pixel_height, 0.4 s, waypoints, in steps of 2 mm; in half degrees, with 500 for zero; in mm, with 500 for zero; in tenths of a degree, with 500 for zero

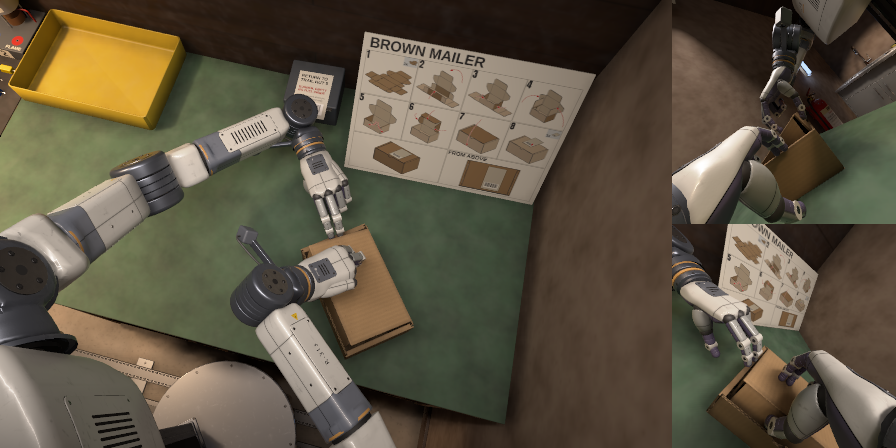R 3 872 211, 10 99 7, 86 -12 49, 50, tips 17 14 124, 23 78 125, 6 79 125, -10 41 60, -22 40 55. L -6 925 326, 25 73 -63, -27 68 68, 74, tips 15 -2 124, 24 -90 125, 6 -92 126, -10 -41 66, -22 -39 59. Base. Camera 1871, 1 94 33, 100 -1 0

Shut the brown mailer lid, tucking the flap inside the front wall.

R321280490504500493505t499499500i500504500m500502500r500499505l501499504 L322203486501500501498t500500500i500499500m500501499r500500500l501501500 B500500500
